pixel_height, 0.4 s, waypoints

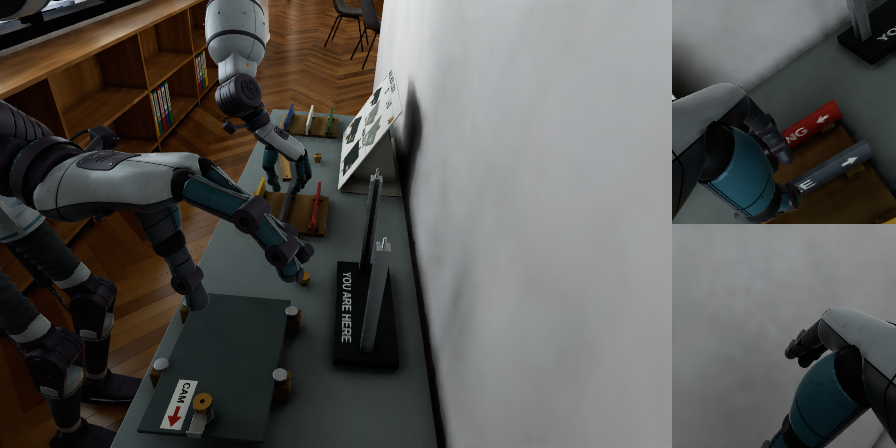R -71 271 286, 63 74 -23, 70 -67 -25, 119, tips 21 -14 152, 30 130 154, 6 130 155. L -92 574 951, -1 100 0, -100 -1 6, 24, tips 21 -36 154, 30 -80 155, 6 -80 155. Base. Camera 663, 4 58 81, 100 -7 0

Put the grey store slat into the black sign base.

R238275391500500500500t500500500i500500500 L286192070500500500490t500494499i500503500m500502499 B500500500
